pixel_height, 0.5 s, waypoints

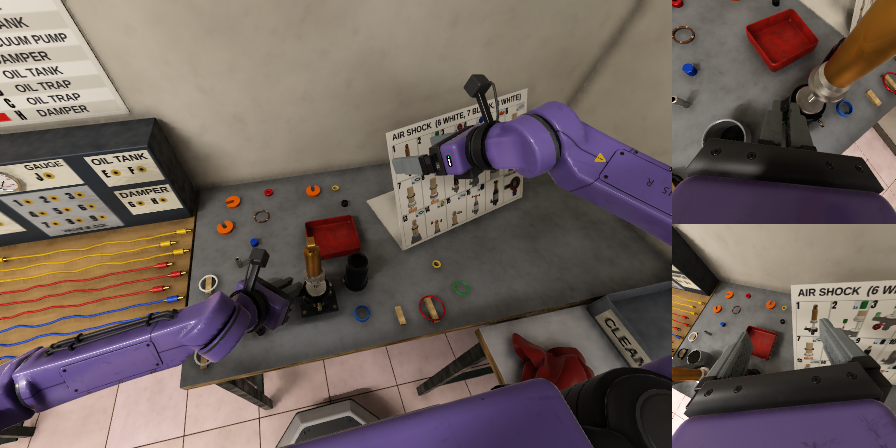R 157 363 439, -48 62 62, 79 0 61, 94. L -92 563 262, 37 70 61, 86 -1 -51, 12. Base. Camera 651, 0 80 60, 100 0 0

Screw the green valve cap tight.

R418153288 L291287086500552502488 B500500500
